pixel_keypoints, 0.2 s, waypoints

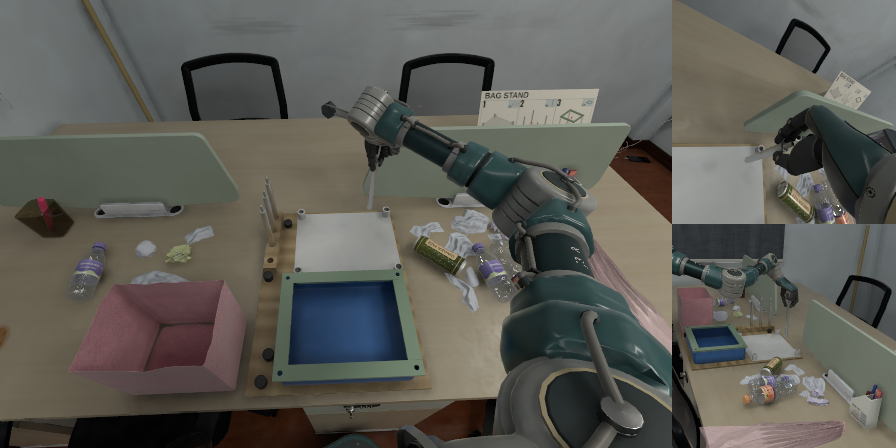R 103 -159 748, 2 65 76, 46 -68 57, 10, tips 15 33 124, 24 58 125, 7 58 125, -10 41 62, -21 40 56. Base. Head -24 49. Camera 1469, 0 -65 -76

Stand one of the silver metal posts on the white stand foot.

R553339511545405514549399505t500505498i500498499m500497499r500500500l500500500
